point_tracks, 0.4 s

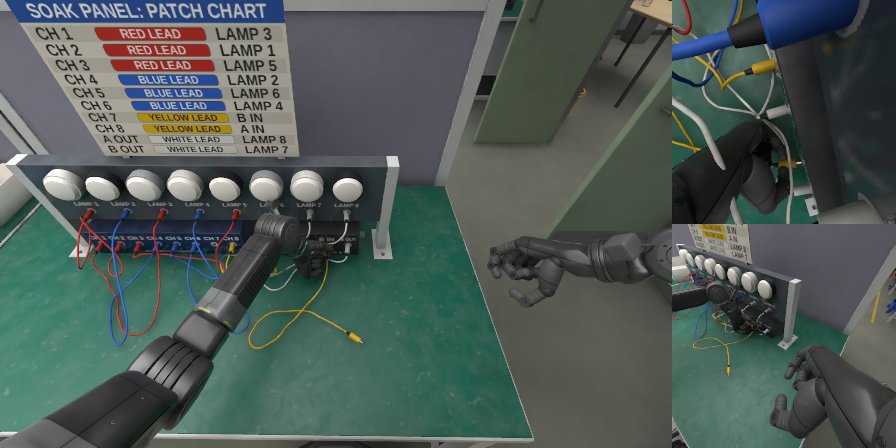R 279 108 524, -46 74 49, -31 -66 69, 13, tips 17 27 106, 17 67 108, 6 44 74, -10 40 66, -21 39 59. L -17 81 812, 80 3 60, 47 -67 -58, 0, tips 14 -35 107, 20 -55 108, 7 -46 63, -10 -43 56, -22 -42 51. Base. Head 0 47. Camera 1485, 0 -68 -73
0: (558.2, 235.9, 0.465)
1: (506.8, 294.7, 0.513)
2: (493.6, 279.1, 0.535)
3: (0.017, 0.027, 0.106)
4: (0.017, 0.067, 0.108)
5: (0.006, 0.044, 0.074)
6: (-0.010, 0.040, 0.066)
7: (-0.021, 0.039, 0.059)
10: (287.8, 255.2, 0.740)
11: (330.3, 251.4, 0.806)
12: (326.8, 256.2, 0.818)
13: (0.014, -0.035, 0.107)
14: (0.020, -0.055, 0.108)
15: (0.007, -0.046, 0.063)
16: (-0.010, -0.043, 0.056)
17: (-0.022, -0.042, 0.051)
base: (0.000, 0.000, 0.000)
head: (0.001, 0.821)

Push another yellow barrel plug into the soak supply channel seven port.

0: (558.3, 236.0, 0.465)
1: (506.9, 294.8, 0.512)
2: (493.8, 279.2, 0.535)
5: (0.006, 0.044, 0.073)
6: (-0.010, 0.040, 0.065)
10: (288.1, 254.1, 0.738)
11: (330.4, 249.9, 0.805)
12: (326.9, 254.7, 0.817)
13: (0.020, -0.057, 0.093)
14: (0.023, -0.035, 0.094)
16: (-0.011, -0.043, 0.056)
